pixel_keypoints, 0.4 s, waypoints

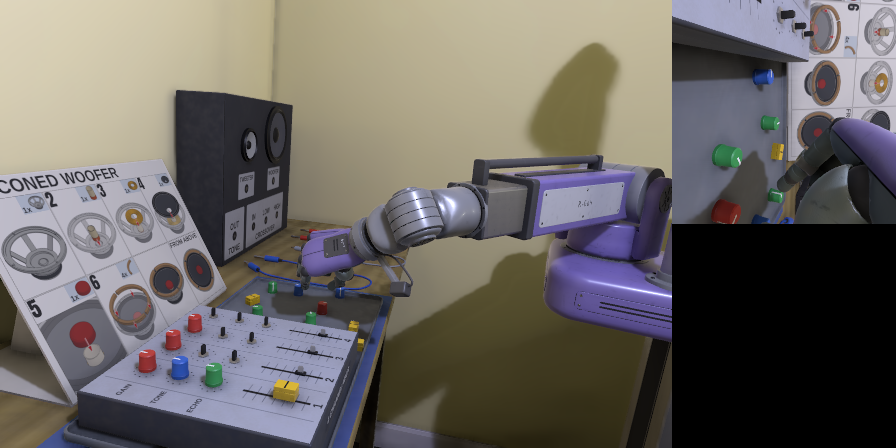R -30 104 761, -14 52 84, -99 -3 -14, 13, tips 15 25 122, 15 70 123, 6 36 86, -9 32 78, -18 32 70. Camera 332, 7 -97 -22

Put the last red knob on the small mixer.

R491557523495604519479603523t500500500i500501500m500500500r500500499l500500500
